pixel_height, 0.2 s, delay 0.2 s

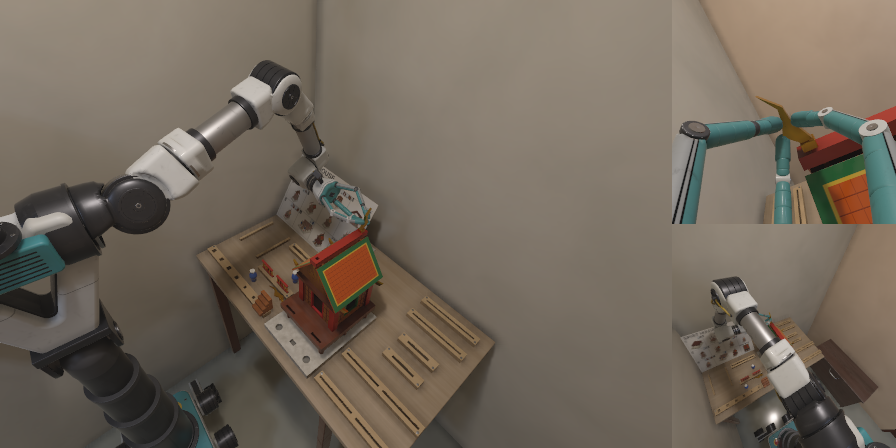R 124 646 694, 65 -4 -75, -42 81 -40, 11, tips 0 -8 198, 14 6 199, -12 5 199. Base. Camera 1037, 5 69 72, 100 -7 0

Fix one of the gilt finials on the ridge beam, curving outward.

R364219390500500500503t500498500i501501500m499501500 B500500500
